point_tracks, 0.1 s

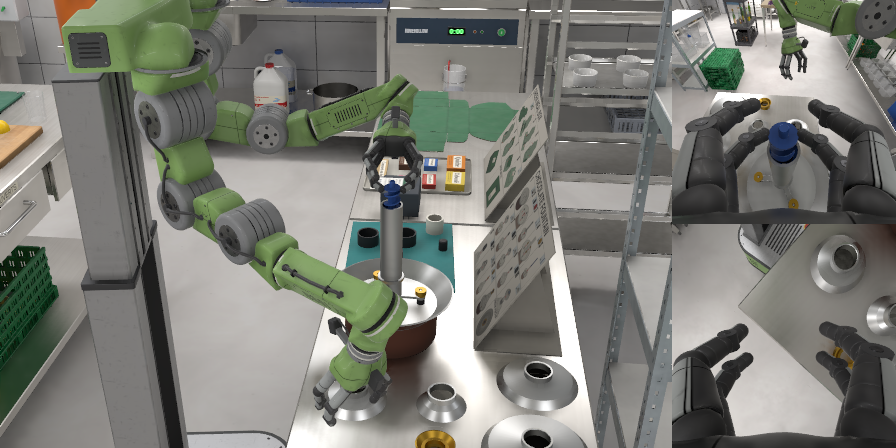R 20 308 1452, -17 69 70, 81 -31 50, 75, tips 18 -45 147, 18 45 147, -18 45 146, -18 -45 147. L 116 -87 1718, -9 80 -59, -99 -3 10, 49, tips 19 33 146, 18 -33 147, -18 -23 145, -18 22 145. Base. Camera 1149, -3 -87 -48
0: (359.6, 359.7, 1.368)
1: (324.4, 411.0, 1.429)
2: (367.9, 388.3, 1.476)
3: (0.018, -0.045, 0.147)
4: (0.018, 0.045, 0.147)
5: (-0.018, 0.045, 0.146)
6: (-0.018, -0.045, 0.147)
10: (393.8, 137.4, 1.789)
11: (374.3, 180.2, 1.722)
12: (408.0, 181.2, 1.715)
13: (0.019, 0.033, 0.146)
14: (0.018, -0.033, 0.147)
15: (-0.018, -0.023, 0.145)
16: (-0.018, 0.022, 0.145)
base: (0.000, 0.000, 0.000)

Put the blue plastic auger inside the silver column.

0: (359.6, 359.6, 1.368)
1: (324.3, 410.9, 1.429)
2: (368.0, 388.1, 1.476)
5: (-0.018, 0.045, 0.147)
10: (393.6, 138.0, 1.790)
11: (374.1, 180.8, 1.723)
12: (407.8, 181.8, 1.716)
15: (-0.018, -0.006, 0.140)
16: (-0.018, 0.006, 0.139)
